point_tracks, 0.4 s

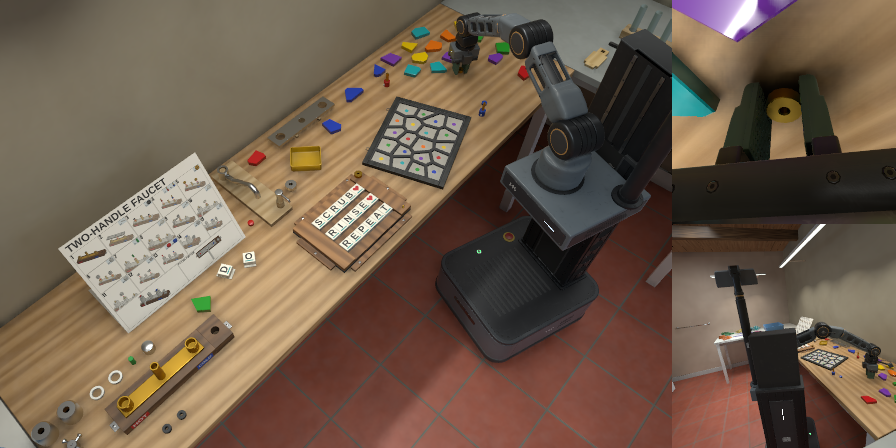R 457 -572 2106, 0 57 82, 98 -16 11, 25. Base. Camera 1419, -1 -57 -82
0: (465.1, 40.3, 2.008)
1: (453.2, 68.3, 2.104)
2: (464.9, 66.7, 2.109)
base: (0.000, 0.000, 0.000)

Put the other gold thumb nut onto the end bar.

0: (466.1, 35.1, 1.984)
1: (455.8, 63.6, 2.080)
2: (464.2, 62.1, 2.085)
